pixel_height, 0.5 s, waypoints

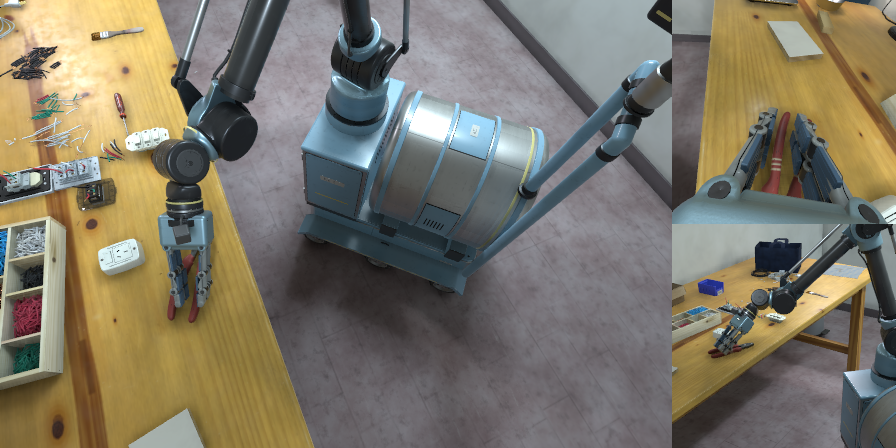R -237 716 188, 1 65 -76, -100 0 -2, 28. Camera 762, 5 90 43, 100 -6 0

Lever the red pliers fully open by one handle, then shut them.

R184259124500500500540
